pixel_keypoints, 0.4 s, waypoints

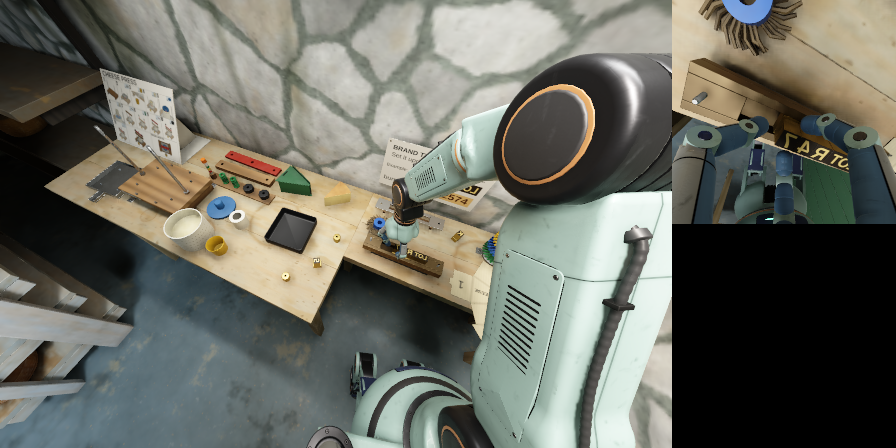R 194 71 720, 7 58 81, 89 32 -31, 37, tips 0 -26 146, 23 14 147, -23 14 146. Base. Camera 717, 0 -54 -84

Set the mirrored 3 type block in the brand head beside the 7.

R581495429564527437581533443t500499500i499499499m500500500 B500500500
